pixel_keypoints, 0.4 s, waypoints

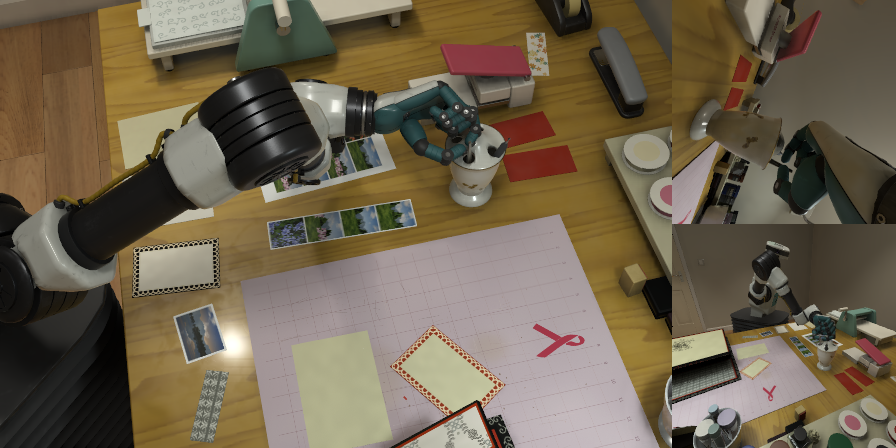R 180 -98 1167, 75 63 -22, 67 -71 22, 0, tips 17 36 106, 19 54 108, 6 44 67, -10 42 59, -22 40 54. Camera 1055, -6 -55 -83

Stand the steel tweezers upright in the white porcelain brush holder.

R566306500628398499642376501t500495500i499509500m500500505r500500502l500500502
